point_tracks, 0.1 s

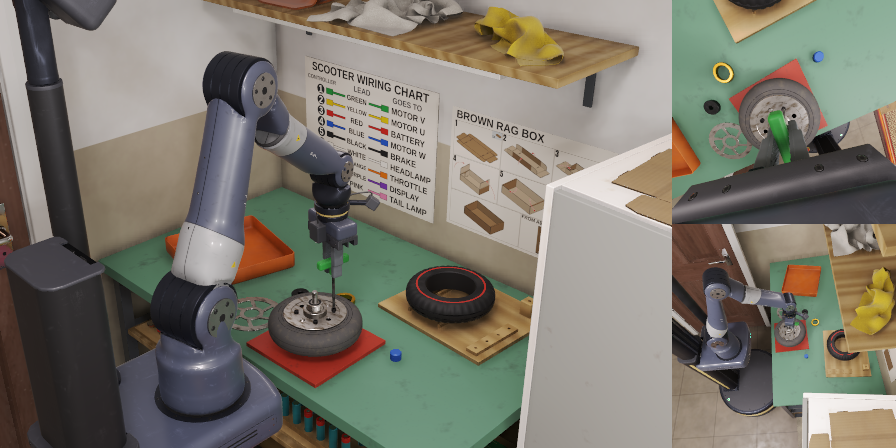R -6 91 1739, 1 89 45, 55 37 -74, 15. Base. Camera 1060, -1 -89 -45
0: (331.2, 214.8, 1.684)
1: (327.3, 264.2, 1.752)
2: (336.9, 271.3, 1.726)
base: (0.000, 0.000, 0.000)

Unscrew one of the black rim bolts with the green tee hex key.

0: (330.9, 214.9, 1.685)
1: (331.4, 265.5, 1.748)
2: (332.1, 270.4, 1.730)
